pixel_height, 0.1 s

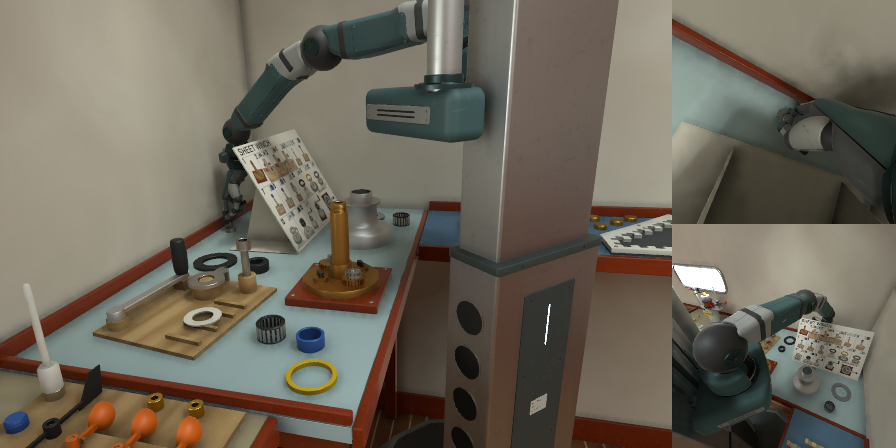R -273 356 1250, 45 84 -29, -71 54 46, 0, tips 33 78 95, 29 110 121, 5 40 64. Base. Camera 408, -1 30 95, 100 4 0

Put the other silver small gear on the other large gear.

R243217050499497499500t500500500i501500500m500500500 B500500500
